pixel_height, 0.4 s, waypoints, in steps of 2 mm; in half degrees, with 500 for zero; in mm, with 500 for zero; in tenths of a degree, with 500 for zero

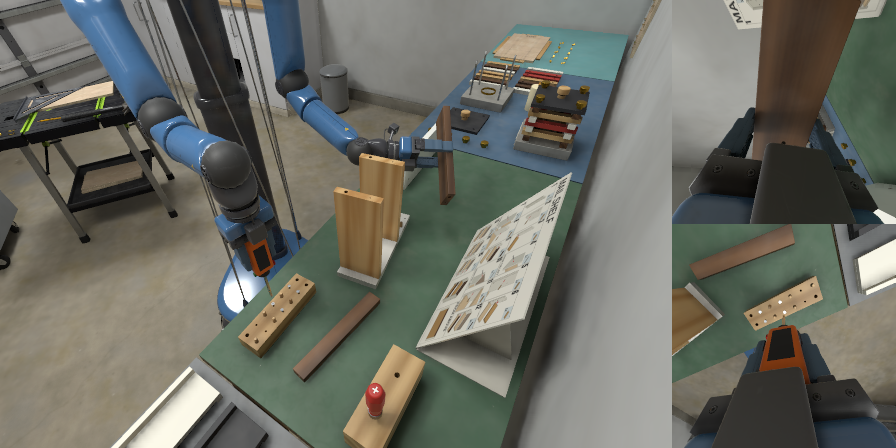R -196 534 464, 0 100 0, -76 0 -65, 46. L 252 546 802, 100 9 -4, -6 89 46, 75. Base. Camera 1557, -5 70 71, 100 7 0

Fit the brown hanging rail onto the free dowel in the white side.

R257254512500500500491 L428163500552527484490 B500500500
